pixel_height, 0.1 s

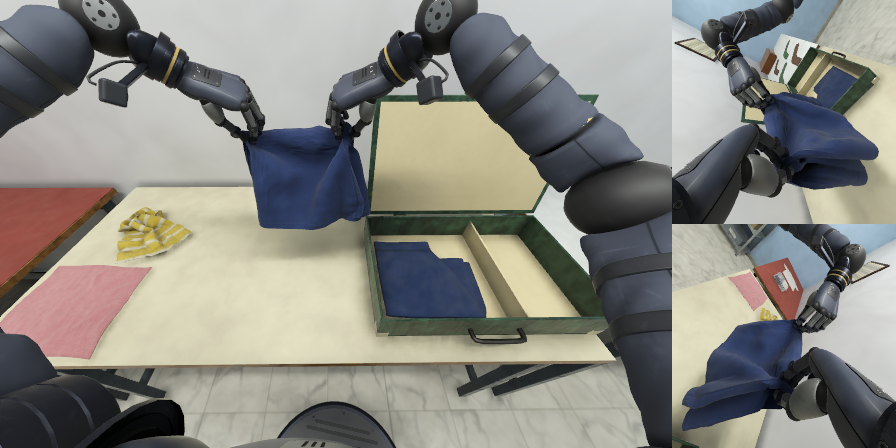R 25 197 452, -5 93 37, -100 -7 3, 0, tips 17 43 122, 21 58 126, 4 57 125, -12 53 122, -27 53 109. L -183 199 451, 5 92 38, -100 7 -5, 0, tips 17 -43 122, 22 -58 126, 4 -58 125, -13 -51 121, -28 -54 109. Base. Head 10 45. Camera 615, 0 71 71, 100 0 0

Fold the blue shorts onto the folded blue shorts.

R347135419500500500501t501518492i500485494m500494497r500500499l500500500 L245136417500500500500t501481492i498514495m501507497r500500500l500500500 B500500500
